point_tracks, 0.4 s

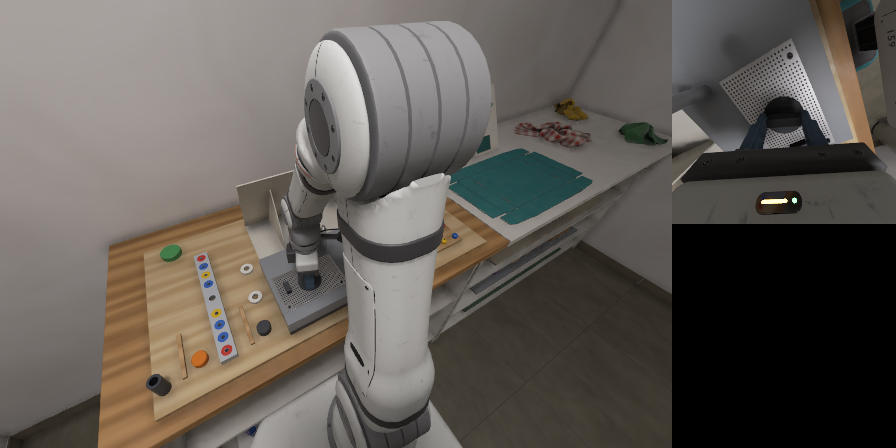R -67 132 690, 0 72 69, 12 69 -71, 47. Base. Camera 660, 0 -73 -69
0: (304.9, 243.5, 0.607)
1: (308.0, 264.3, 0.714)
2: (309.4, 286.1, 0.666)
base: (0.000, 0.000, 0.000)

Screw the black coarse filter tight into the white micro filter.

0: (304.6, 244.1, 0.606)
1: (316.8, 267.7, 0.707)
2: (299.2, 283.4, 0.672)
